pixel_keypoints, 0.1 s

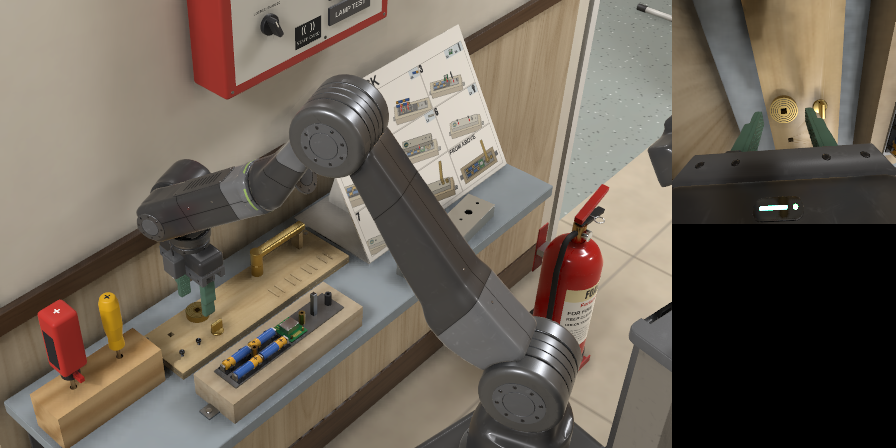R -231 122 1676, -1 78 63, 69 45 -56, 54. Base. Camera 1204, 1 -78 -63

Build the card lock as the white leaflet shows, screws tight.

R354526501347592501374625501 B500500500
